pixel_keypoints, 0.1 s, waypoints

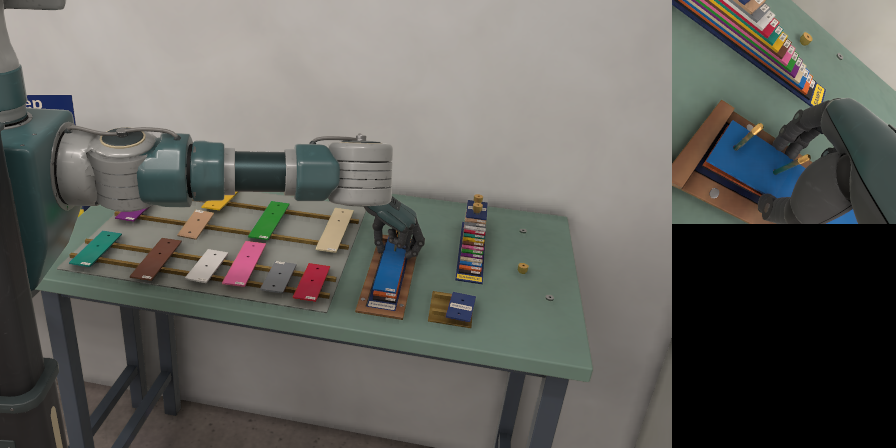R 124 52 1471, -2 86 51, 98 12 -16, 42, tips 15 18 125, 24 75 126, 7 75 125, -10 41 62, -21 39 57. Base. Camera 768, 4 -88 -48

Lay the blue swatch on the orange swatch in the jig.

R562463501547535500569540502t500505499i500498499m500498499r500499501l501500501 B500499500
